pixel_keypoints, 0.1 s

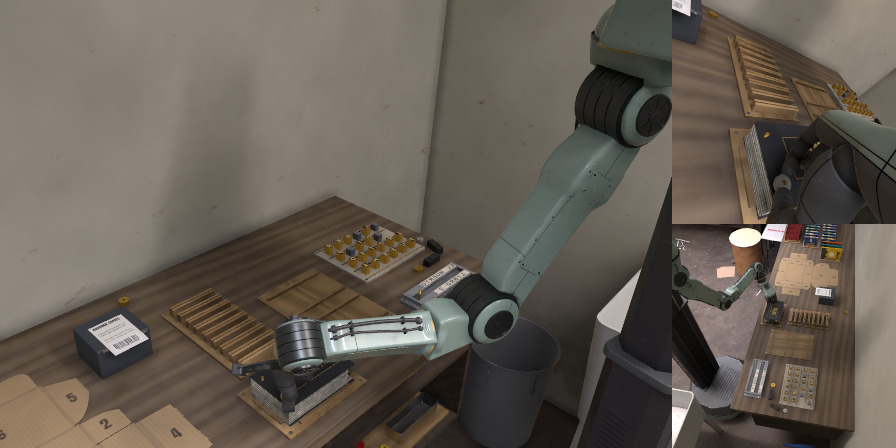R -91 330 1155, -3 88 48, -7 -48 87, 7, tips 22 37 128, 25 73 131, 8 54 76, -13 52 67. Base. Camera 899, 3 -88 -48

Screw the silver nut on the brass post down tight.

R451682501454765499449746503t501494500i499506499m500500503r500499503
